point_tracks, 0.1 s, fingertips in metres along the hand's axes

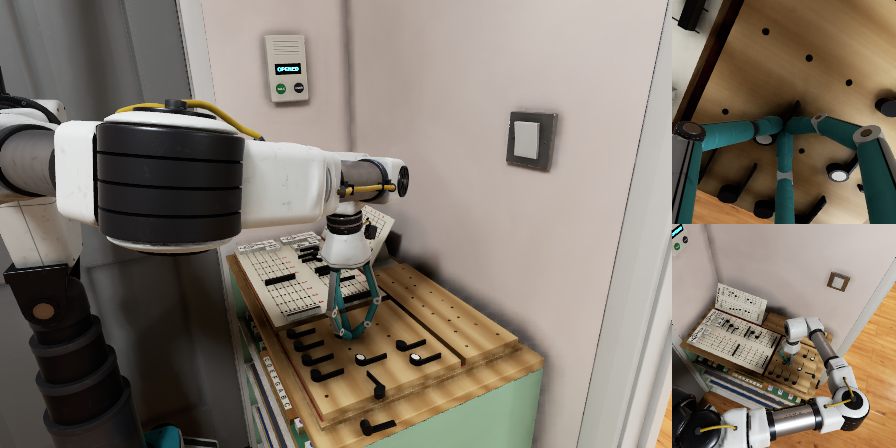R 25 198 729, 5 94 34, 41 29 -86, 0, tips 0 -8 199, 4 4 199, -4 3 199. Base. Camera 1249, -5 -94 -34
0: (346.1, 272.5, 0.688)
1: (346.4, 328.4, 0.738)
2: (351.3, 334.1, 0.720)
3 thumb: (0.000, -0.008, 0.199)
4 index: (0.004, 0.004, 0.199)
5 middle: (-0.004, 0.003, 0.199)
base: (0.000, 0.000, 0.000)

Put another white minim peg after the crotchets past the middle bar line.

0: (346.2, 271.9, 0.688)
1: (345.2, 326.2, 0.743)
2: (352.9, 335.3, 0.715)
3 thumb: (0.000, 0.007, 0.193)
4 index: (-0.013, -0.008, 0.190)
5 middle: (0.013, -0.007, 0.191)
